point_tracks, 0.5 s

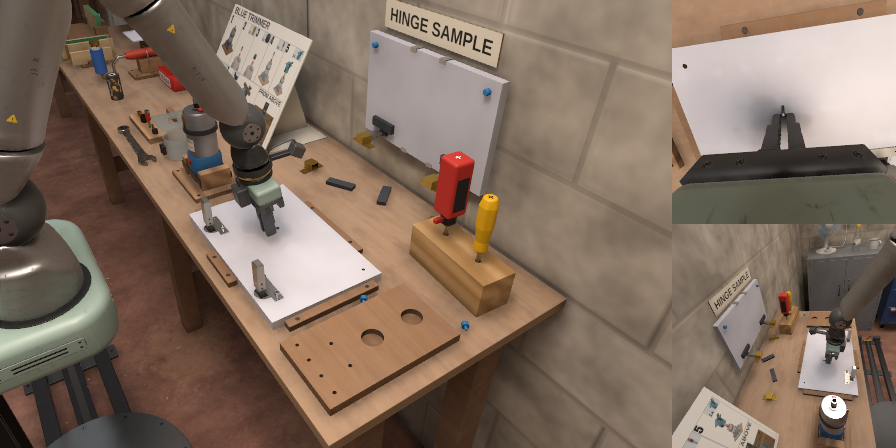R -132 5 1004, 11 76 64, 52 50 -69, 9. Camera 624, 1 -81 -58
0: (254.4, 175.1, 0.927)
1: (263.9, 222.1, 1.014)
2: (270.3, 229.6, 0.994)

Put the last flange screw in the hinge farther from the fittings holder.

0: (254.2, 170.8, 0.923)
1: (264.3, 219.6, 1.006)
2: (268.9, 224.9, 0.992)
